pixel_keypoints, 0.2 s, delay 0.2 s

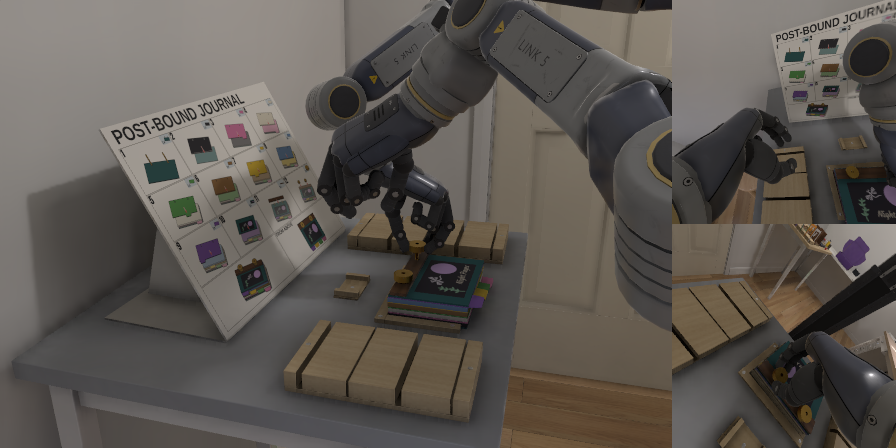R 119 27 931, 3 94 35, 100 -4 2, 18, tips 15 29 124, 23 62 125, 6 62 126, -10 43 56, -22 42 51. L 36 -25 713, 4 76 64, 100 -3 -3, 26, tips 15 -26 124, 24 -67 125, 6 -68 125, -10 -40 66, -21 -39 59. Base. Camera 414, -3 -94 -34

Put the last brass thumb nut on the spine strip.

R581411502572531502588530502t501515495i499494498m500491496r500500500l500500500 L530324500550465500512466500t500500500i500500500r500500500l501500499 B500500500
